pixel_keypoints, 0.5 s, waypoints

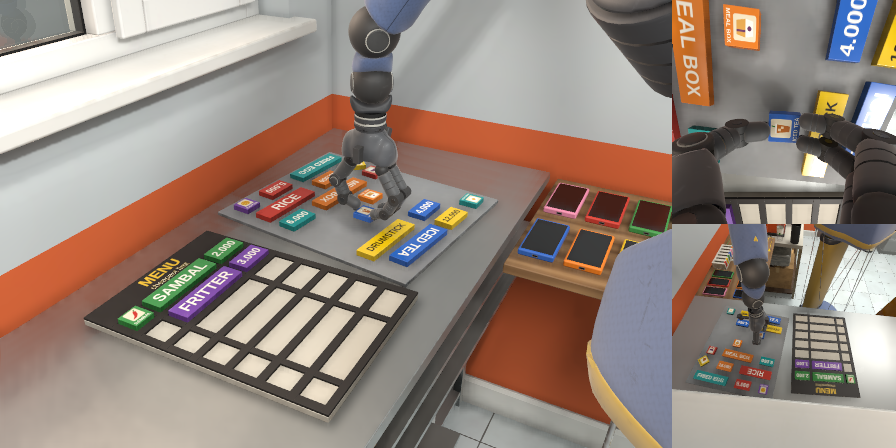R 62 -26 1304, -1 87 49, 84 27 -46, 32, tips 0 -28 159, 15 27 160, -15 27 160. Base. Camera 661, 0 -87 -49

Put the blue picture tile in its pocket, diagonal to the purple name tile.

R466447378458531383474540388t500506498i500496499m500496498
